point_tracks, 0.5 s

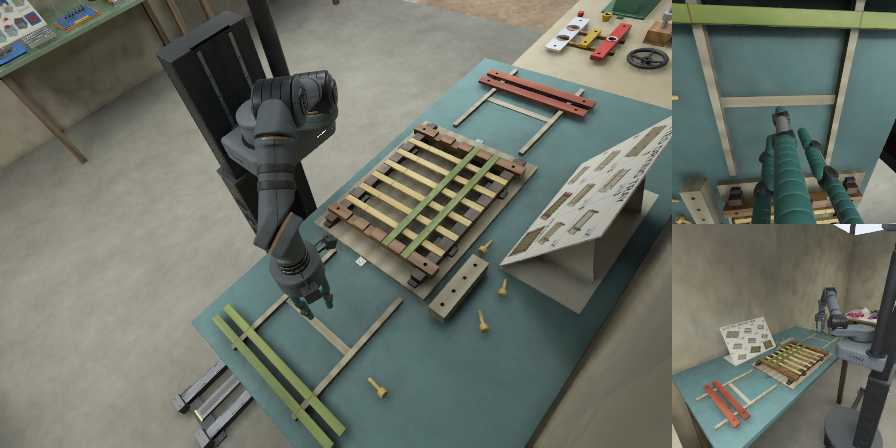R -45 186 899, 18 58 79, -98 8 17, 42. Base. Camera 869, -18 -60 -78
0: (302.7, 278.8, 0.804)
1: (328.7, 302.6, 0.894)
2: (302.6, 303.8, 0.904)
base: (0.000, 0.000, 0.000)

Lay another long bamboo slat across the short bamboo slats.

0: (266.1, 319.2, 0.778)
1: (296.1, 342.9, 0.863)
2: (270.9, 338.0, 0.881)
